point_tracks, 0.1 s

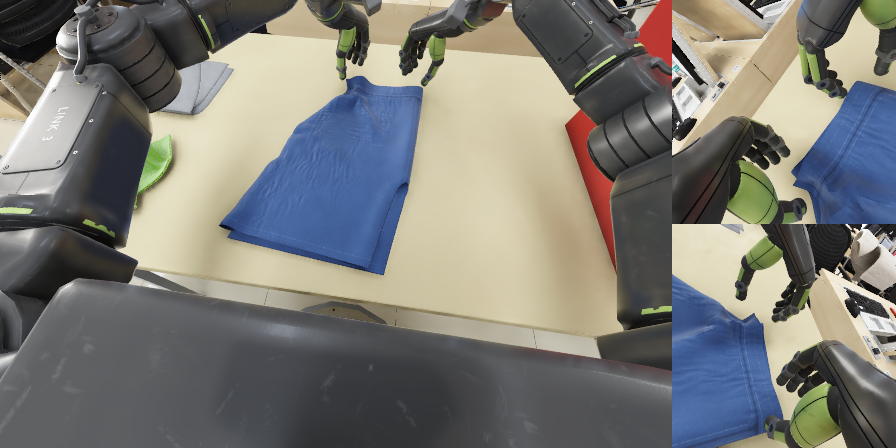R 178 -332 574, -1 45 89, -66 -67 33, 35, tips 15 22 124, 21 72 125, 4 72 125, -13 73 122, -28 75 110. L 34 -360 591, 1 46 89, -58 73 -37, 49, tips 15 -15 124, 21 -79 125, 4 -78 125, -12 -79 122, -28 -80 109. Base. Head 9 63. Camera 428, 0 -45 -89
0: (434.2, 8.7, 0.466)
1: (424.9, 79.2, 0.564)
2: (405.8, 67.1, 0.583)
3: (0.015, 0.022, 0.124)
4: (0.021, 0.072, 0.125)
5: (0.004, 0.072, 0.125)
6: (-0.013, 0.073, 0.122)
7: (-0.028, 0.075, 0.110)
10: (352.9, 0.9, 0.484)
11: (341.6, 72.8, 0.578)
12: (358.3, 57.7, 0.603)
13: (0.015, -0.015, 0.124)
14: (0.021, -0.079, 0.125)
15: (0.004, -0.078, 0.125)
16: (-0.012, -0.079, 0.122)
17: (-0.028, -0.080, 0.109)
base: (0.000, 0.000, 0.000)
head: (0.149, 1.101)

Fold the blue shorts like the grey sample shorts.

0: (436.1, -0.6, 0.456)
1: (426.6, 74.3, 0.552)
2: (406.5, 59.4, 0.575)
3: (0.015, 0.017, 0.124)
4: (0.021, 0.075, 0.125)
5: (0.004, 0.075, 0.125)
6: (-0.013, 0.076, 0.122)
7: (-0.028, 0.078, 0.109)
10: (353.4, -6.0, 0.476)
11: (341.2, 68.1, 0.570)
12: (359.4, 53.2, 0.595)
13: (0.015, -0.014, 0.124)
15: (0.004, -0.079, 0.125)
16: (-0.012, -0.080, 0.122)
17: (-0.027, -0.082, 0.109)
